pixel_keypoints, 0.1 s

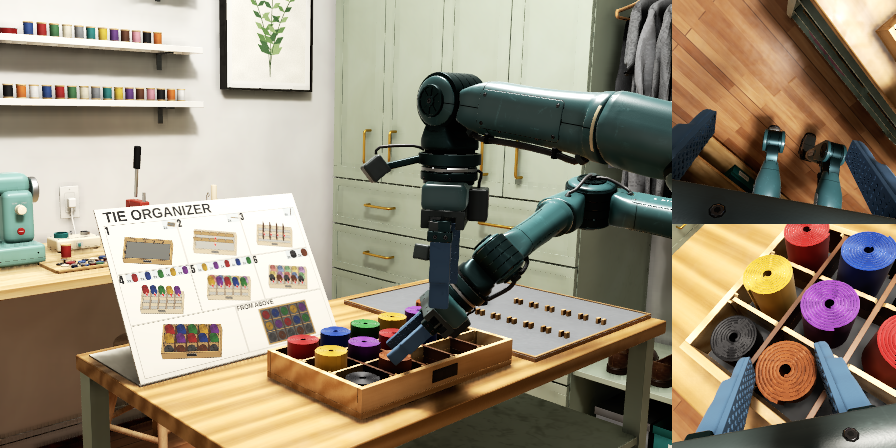R 93 193 1148, -72 68 15, 5 -16 99, 51. L 125 70 855, -2 99 16, 24 -15 96, 110. Base. Camera 443, 2 -99 -16

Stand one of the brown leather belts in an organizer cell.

R616624502559711504558689500 L611434500 B500500500
